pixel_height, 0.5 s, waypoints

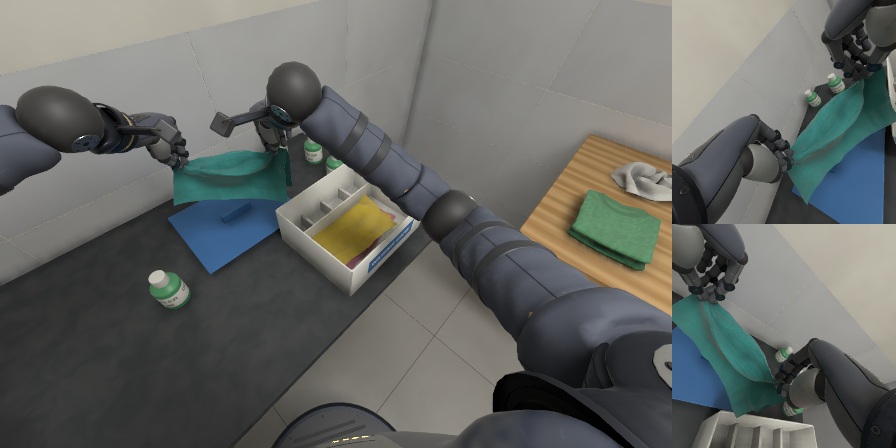R -133 338 489, -5 98 21, -52 -21 83, 0, tips 15 41 123, 20 54 125, 4 53 124, -13 50 122, -28 52 109. L -310 336 442, -5 97 22, -4 22 -98, 0, tips 16 -42 123, 21 -54 126, 4 -54 125, -12 -49 122, -28 -50 109. Base. Head -15 50. Camera 606, 0 77 64, 100 0 0

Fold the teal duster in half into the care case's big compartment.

R271147268t501508497i500492497m500499499r500501500l500500500 L178161269t501491497i499507497m500502499r500500500l500500500 B500500500
